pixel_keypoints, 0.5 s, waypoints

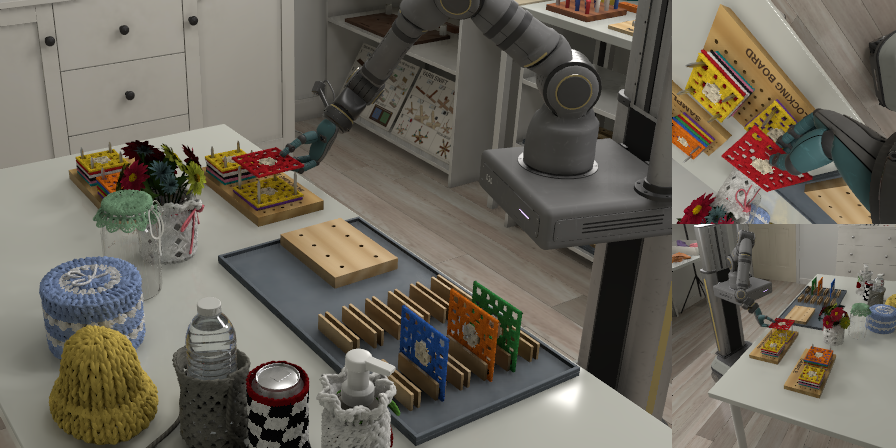R -99 -131 1884, -83 30 -46, 5 87 48, 2, tips 12 30 104, 18 44 106, 3 45 105. Base. Camera 828, 1 -89 -45

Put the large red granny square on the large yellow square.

R500387502449406506449416505t501507498i500495498m500498499 B500500500
